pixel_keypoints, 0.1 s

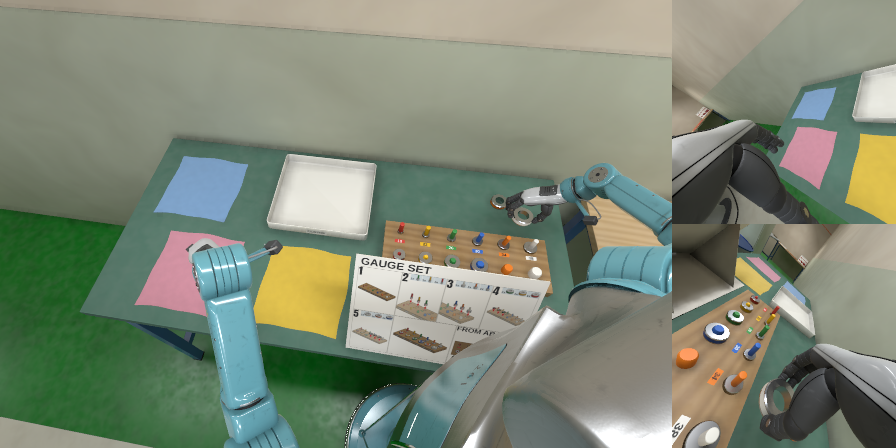R 536 -22 1026, 2 52 86, -92 -32 22, 48, tips 15 14 124, 21 77 125, 4 78 125. L -220 97 698, 2 52 86, 75 56 -36, 96, tips 15 12 123, 21 -106 124, 4 -106 125. Base. Camera 1834, -2 -52 -86

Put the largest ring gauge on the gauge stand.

R710462484699502489679496481t501520497i499488498m500491498 L366530500 B500500500
